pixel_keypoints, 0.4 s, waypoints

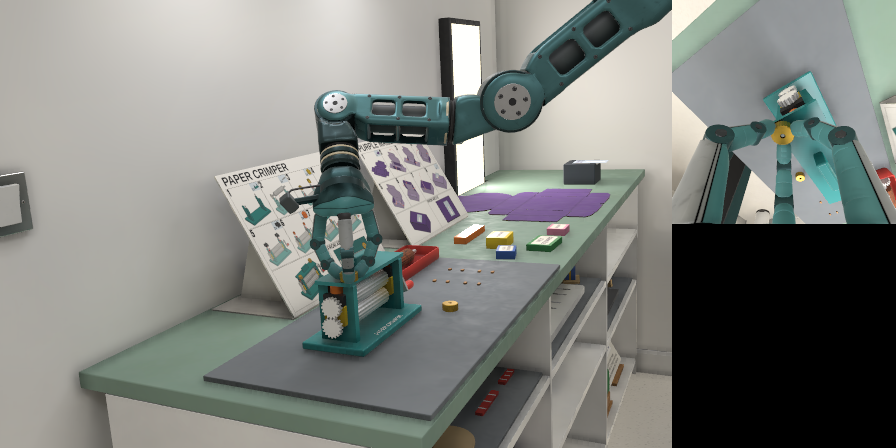R 19 72 1089, 8 98 19, -1 -19 98, 21, tips 0 -21 151, 15 9 150, -15 9 150. Base. Camera 1277, -7 -98 -19

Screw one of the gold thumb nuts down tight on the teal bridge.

R505453499505572511517566488t500519491i476486485m523486484 B500500500
